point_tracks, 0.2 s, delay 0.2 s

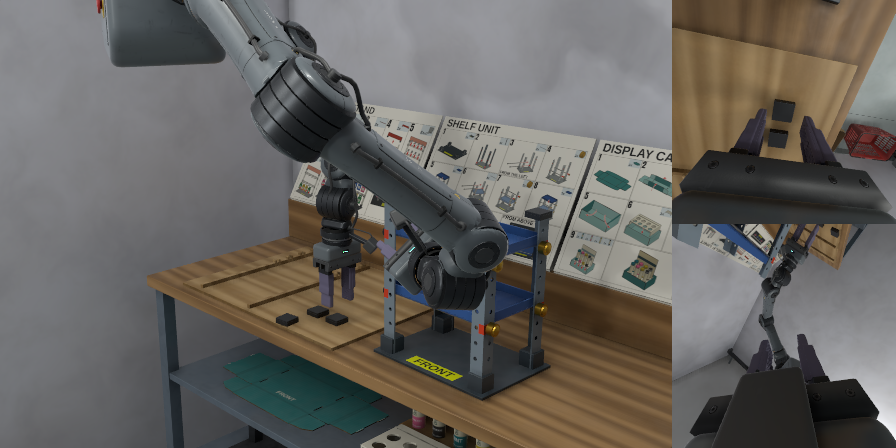R 94 22 1376, -30 -27 92, -70 72 -1, 38. L 4 154 1896, 1 96 28, -73 20 -65, 48. Base. Camera 754, -1 -96 -28
0: (426.8, 261.6, 1.266)
1: (409.4, 224.0, 1.377)
2: (383.3, 251.1, 1.376)
10: (336.2, 242.0, 1.862)
11: (324.7, 300.1, 1.874)
12: (348.3, 292.0, 1.918)
base: (0.000, 0.000, 0.000)

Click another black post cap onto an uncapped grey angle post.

0: (426.7, 261.6, 1.266)
1: (409.3, 224.0, 1.377)
2: (383.2, 251.1, 1.376)
10: (335.9, 245.4, 1.865)
11: (324.7, 303.5, 1.877)
12: (348.2, 295.2, 1.921)
